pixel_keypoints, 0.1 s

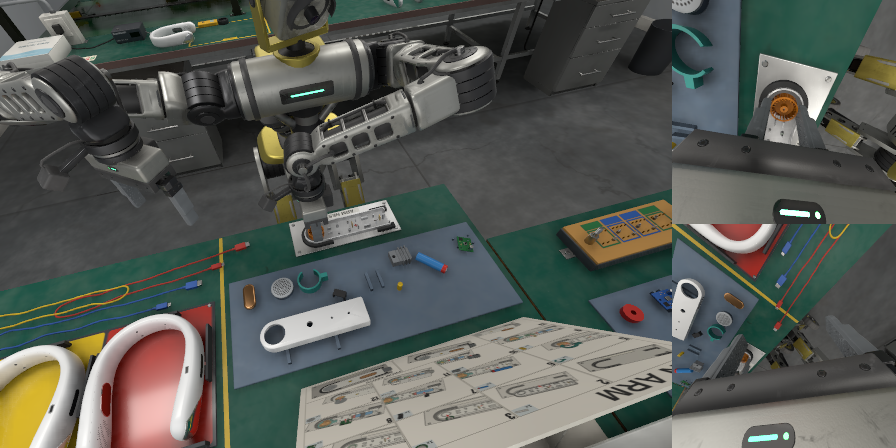R -297 -28 530, 6 63 77, -92 -26 29, 110. L -46 11 700, 7 63 77, -26 -74 62, 35. Base. Camera 1325, -6 -63 -77

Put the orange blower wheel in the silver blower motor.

R285389500 L472450501476495498481518504 B500500500
